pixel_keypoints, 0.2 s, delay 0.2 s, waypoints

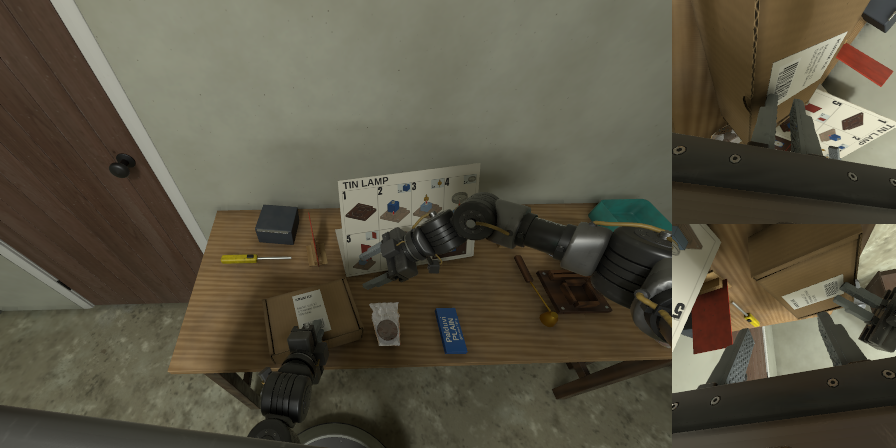R 76 113 726, -71 47 53, 5 78 -62, 70. L -44 254 721, 20 -24 95, -19 -96 -20, 15. Base. Head 6 50. Camera 810, 0 -64 -77

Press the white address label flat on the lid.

R571536502528543502532591502 L466704506480643504482666506 B500500500 E499500
